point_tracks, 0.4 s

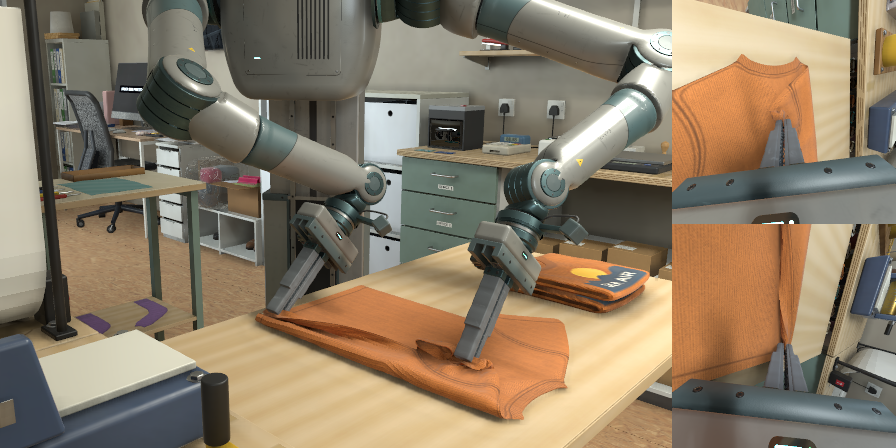R -91 133 1033, -51 77 -37, -46 -61 -64, 3. L 175 171 872, -43 87 -25, -55 -47 -69, 3. Base. Camera 388, 0 -97 -23
0: (317.5, 247.4, 1.077)
1: (281.4, 311.3, 1.040)
2: (273.7, 303.4, 1.025)
10: (499.6, 271.6, 0.902)
11: (463.1, 348.6, 0.864)
12: (470.3, 354.5, 0.880)
base: (0.000, 0.000, 0.000)

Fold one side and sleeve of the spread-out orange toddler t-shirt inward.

0: (314.3, 244.0, 1.070)
1: (282.5, 313.0, 1.043)
2: (264.9, 295.1, 1.009)
10: (494.6, 269.3, 0.892)
11: (452.3, 343.0, 0.843)
12: (469.3, 356.8, 0.881)
